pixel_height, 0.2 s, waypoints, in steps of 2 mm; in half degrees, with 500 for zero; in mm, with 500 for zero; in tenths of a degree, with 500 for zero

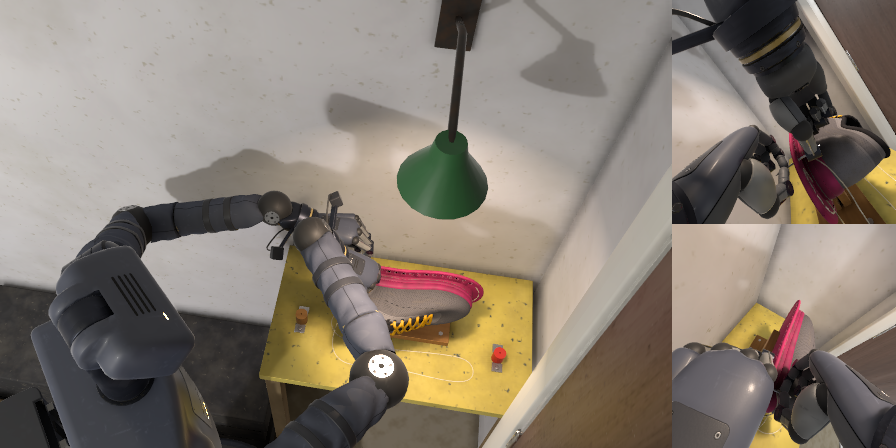R 61 1283 705, -7 99 15, 96 10 -25, 0, tips 17 39 106, 20 51 107, 6 44 69, -10 41 61, -21 40 56. L 73 1282 758, 53 83 -15, -82 55 14, 0, tips 17 -39 107, 19 -52 109, 6 -43 74, -10 -40 66, -22 -39 59. Base. Camera 1487, 1 83 55, 100 -1 0

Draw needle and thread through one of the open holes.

R357280102500500500501t501503499i501497498m500500500l500500500 L362258102500499500500t501497498i501505497m500500496r500500496l501500496 B500500499
